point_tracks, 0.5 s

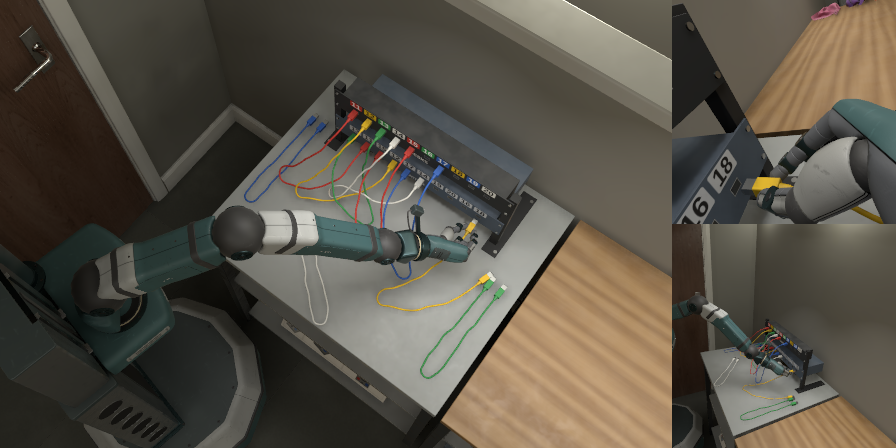R 306 16 1702, 53 -44 72, 77 61 -19, 3, tips 16 34 125, 16 58 126, 7 45 63. Base. Camera 2480, -1 -38 -92
0: (445.2, 254.7, 1.615)
1: (463.4, 227.1, 1.704)
2: (471.2, 233.1, 1.699)
3: (0.016, 0.034, 0.125)
4: (0.016, 0.058, 0.126)
5: (0.007, 0.045, 0.063)
base: (0.000, 0.000, 0.000)

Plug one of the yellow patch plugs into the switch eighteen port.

0: (447.9, 251.7, 1.616)
1: (465.5, 224.9, 1.706)
2: (472.4, 230.2, 1.703)
3: (0.017, 0.044, 0.122)
4: (0.017, 0.049, 0.123)
